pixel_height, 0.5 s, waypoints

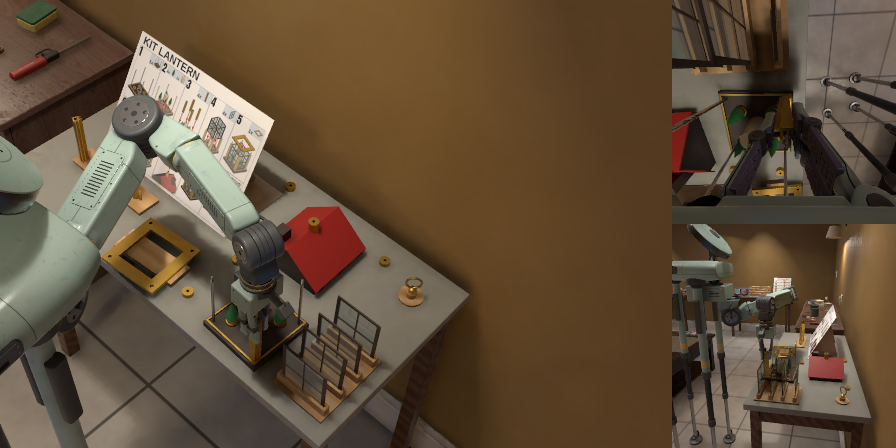R -38 1375 924, 0 100 0, -69 0 -72, 19. Base. Camera 1504, 6 75 65, 100 -8 0

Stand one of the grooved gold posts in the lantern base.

R256325129500500500513
